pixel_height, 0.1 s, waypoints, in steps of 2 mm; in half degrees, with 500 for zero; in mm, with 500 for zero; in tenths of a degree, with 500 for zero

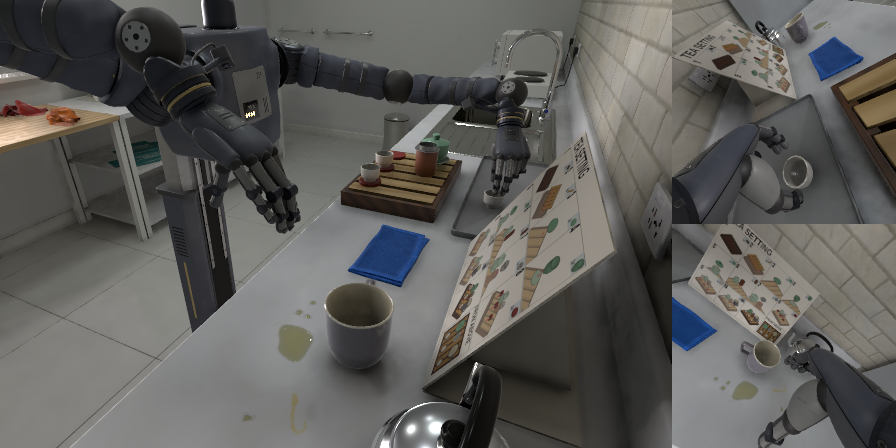R -108 240 481, 0 100 0, 92 0 -40, 96, tips 15 -12 123, 21 106 124, 4 106 125, -13 107 122, -28 104 102. L 397 397 933, 0 100 0, 17 0 99, 62, tips 15 -8 124, 24 -85 125, 6 -86 126, -10 -40 66, -21 -39 60. Base. Camera 1364, 0 48 88, 100 0 0

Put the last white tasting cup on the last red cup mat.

R252207562t500500500 L495185481500500500499m500500500r500500499l500500500 B500500500
